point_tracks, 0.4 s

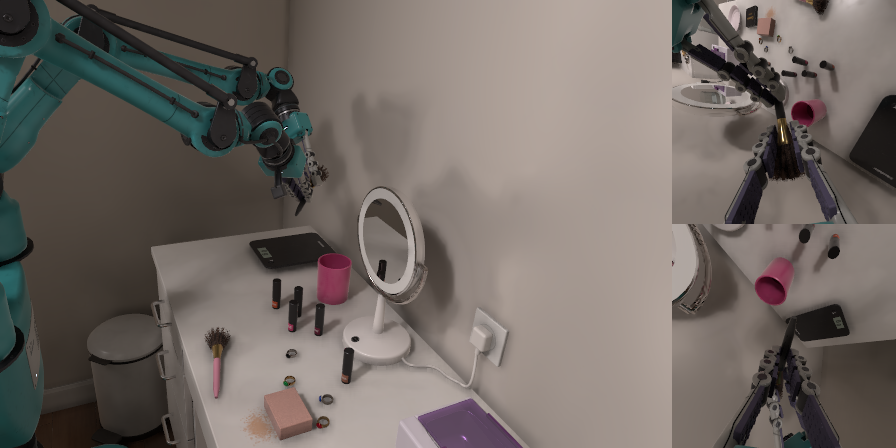R -76 -68 1156, 25 45 86, -95 -8 32, 12. L -60 -103 1211, 33 93 -14, -72 34 60, 20. Camera 1457, 7 -91 -41
0: (284.2, 164.3, 1.053)
1: (308.3, 193.8, 1.150)
2: (295.2, 192.9, 1.161)
10: (293.9, 133.9, 1.228)
11: (304.3, 182.9, 1.223)
12: (315.8, 176.3, 1.199)

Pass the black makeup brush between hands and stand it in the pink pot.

0: (284.1, 164.2, 1.052)
1: (313.6, 194.1, 1.146)
2: (289.9, 192.4, 1.164)
10: (293.9, 133.9, 1.228)
11: (307.1, 181.3, 1.217)
12: (312.8, 177.9, 1.205)
